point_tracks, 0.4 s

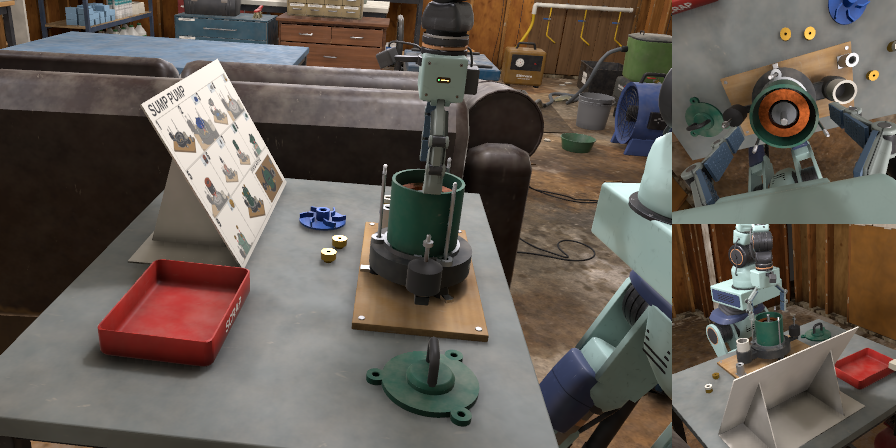R 141 -73 956, -5 91 41, 9 -40 91, 136. Base. Camera 481, 5 -91 -40
0: (437.9, 95.3, 0.907)
1: (431.1, 192.9, 0.885)
2: (426.6, 158.5, 1.027)
base: (0.000, 0.000, 0.000)

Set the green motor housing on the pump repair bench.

0: (436.7, 109.3, 0.916)
1: (429.7, 206.3, 0.893)
2: (425.5, 170.3, 1.036)
